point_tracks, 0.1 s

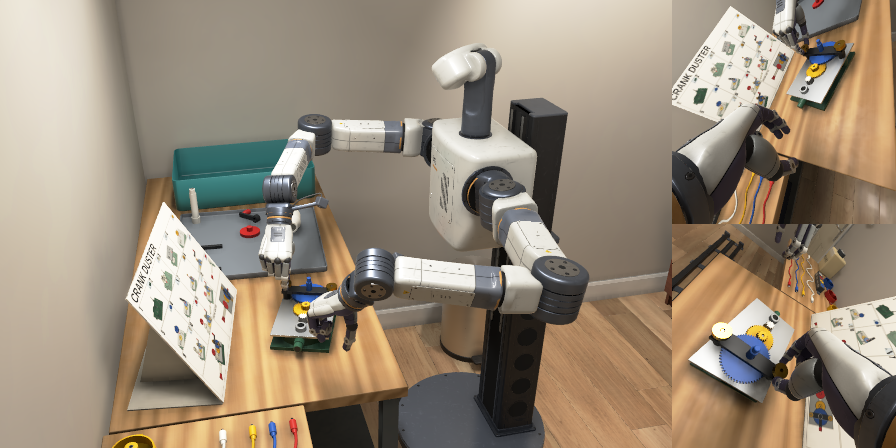R -119 138 1581, 3 89 45, -6 45 -89, 11, tips 14 28 124, 15 63 125, 7 45 62, -10 43 56, -22 42 51. L -1 227 1304, 2 89 46, 78 27 -57, 40, tips 15 -20 124, 23 -75 125, 6 -75 125, -10 -41 65, -22 -39 59. Base. Camera 926, -2 -89 -45
0: (281.8, 236.4, 1.527)
1: (285.9, 277.3, 1.595)
2: (284.3, 284.2, 1.567)
3: (0.014, 0.028, 0.124)
4: (0.015, 0.063, 0.125)
5: (0.007, 0.045, 0.062)
6: (-0.010, 0.043, 0.056)
7: (-0.022, 0.042, 0.051)
10: (333.2, 286.5, 1.249)
11: (346.4, 343.8, 1.286)
12: (322.8, 332.4, 1.321)
13: (0.015, -0.020, 0.124)
14: (0.023, -0.075, 0.125)
15: (0.006, -0.075, 0.125)
16: (-0.010, -0.041, 0.065)
17: (-0.022, -0.039, 0.059)
base: (0.000, 0.000, 0.000)

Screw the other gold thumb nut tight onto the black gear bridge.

0: (281.8, 236.8, 1.527)
1: (286.6, 278.9, 1.590)
2: (283.6, 283.2, 1.573)
3: (0.016, 0.041, 0.121)
4: (0.017, 0.052, 0.122)
5: (0.007, 0.045, 0.063)
6: (-0.010, 0.042, 0.056)
10: (333.2, 286.5, 1.249)
11: (346.4, 343.8, 1.286)
12: (322.7, 332.4, 1.321)
13: (0.015, -0.019, 0.124)
17: (-0.021, -0.039, 0.059)
